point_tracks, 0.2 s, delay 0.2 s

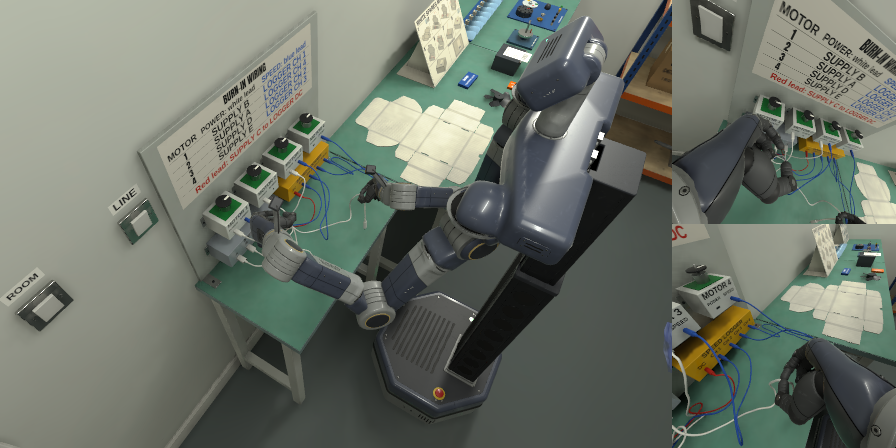R 75 -86 1344, -63 34 70, 36 -67 65, 0, tips 17 39 107, 19 51 108, 7 45 63, -10 43 56, -22 42 51. L -133 -26 1060, 36 -35 87, 93 8 -35, 11, tips 17 -29 106, 17 -65 108, 7 -44 74, -10 -40 66, -22 -39 60. Base. Camera 1216, 2 -59 -81
0: (386.8, 178.9, 1.260)
1: (358.2, 197.1, 1.338)
2: (360.2, 193.0, 1.351)
3: (0.017, 0.039, 0.107)
4: (0.019, 0.051, 0.108)
5: (0.007, 0.045, 0.063)
6: (-0.010, 0.043, 0.056)
7: (-0.022, 0.042, 0.051)
10: (254.8, 230.1, 0.956)
11: (286.0, 212.6, 1.055)
12: (274.8, 211.7, 1.065)
13: (0.017, -0.029, 0.106)
14: (0.017, -0.065, 0.108)
15: (0.007, -0.044, 0.074)
16: (-0.010, -0.040, 0.066)
17: (-0.022, -0.039, 0.060)
base: (0.000, 0.000, 0.000)

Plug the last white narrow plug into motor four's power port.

0: (388.1, 180.9, 1.261)
1: (359.4, 198.9, 1.338)
2: (361.6, 194.7, 1.352)
3: (0.019, 0.051, 0.099)
4: (0.022, 0.040, 0.100)
5: (0.007, 0.044, 0.063)
7: (-0.021, 0.042, 0.051)
10: (254.9, 230.0, 0.956)
11: (286.1, 212.6, 1.055)
12: (274.9, 211.7, 1.066)
15: (0.007, -0.044, 0.073)
16: (-0.010, -0.040, 0.065)
17: (-0.021, -0.039, 0.060)
